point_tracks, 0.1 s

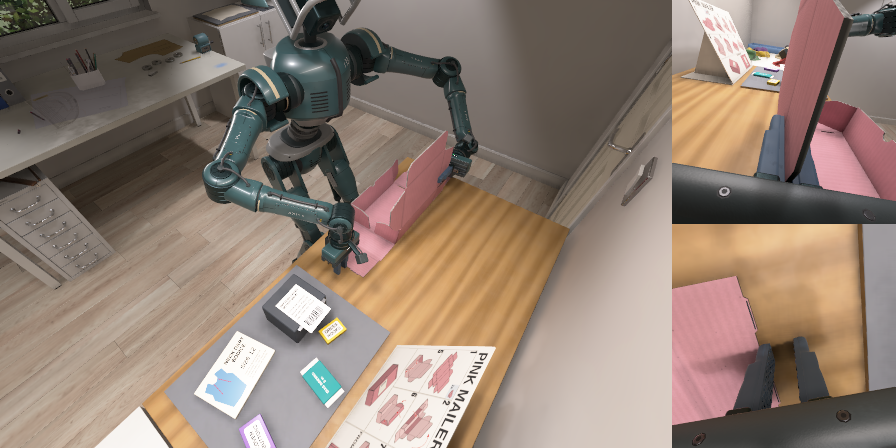R 13 126 929, -1 68 74, -63 57 -53, 20. L 330 -148 1017, -64 59 -50, -77 -42 48, 2. Base. Camera 1621, -1 -65 -76
0: (340.1, 240.1, 0.841)
1: (343.5, 261.8, 0.940)
2: (335.0, 270.4, 0.919)
10: (454.4, 158.8, 1.077)
11: (434.5, 175.8, 1.022)
12: (441.0, 178.3, 1.011)
base: (0.000, 0.000, 0.000)

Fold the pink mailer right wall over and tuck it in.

0: (340.9, 239.4, 0.842)
1: (344.3, 260.9, 0.941)
2: (335.9, 269.5, 0.920)
10: (454.4, 158.9, 1.077)
11: (434.8, 176.0, 1.021)
12: (440.6, 178.2, 1.012)
